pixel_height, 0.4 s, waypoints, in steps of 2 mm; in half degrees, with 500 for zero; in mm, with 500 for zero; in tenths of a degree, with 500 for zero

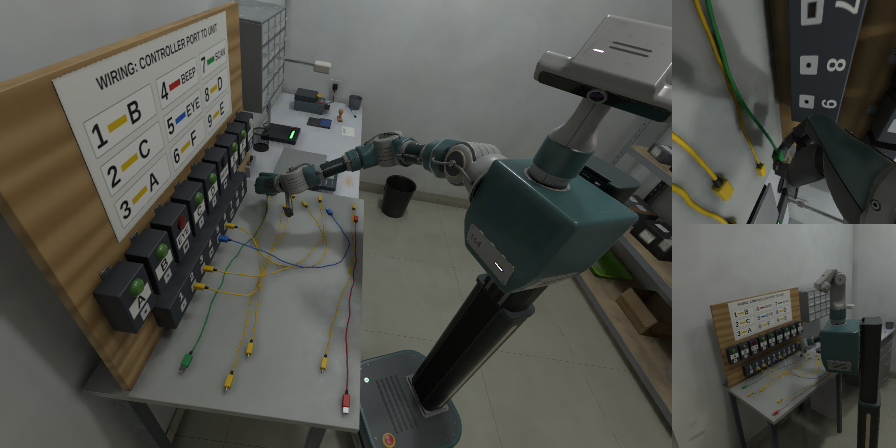R -151 728 993, -2 67 74, -100 4 -7, 3, tips 15 34 124, 17 60 126, 7 44 65, -10 41 58, -21 41 53. Base. Camera 1562, 10 65 76, 99 -15 0

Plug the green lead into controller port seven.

R267192423498467484497t502514495i502486495m500500498r499501499l500501499 B500500500
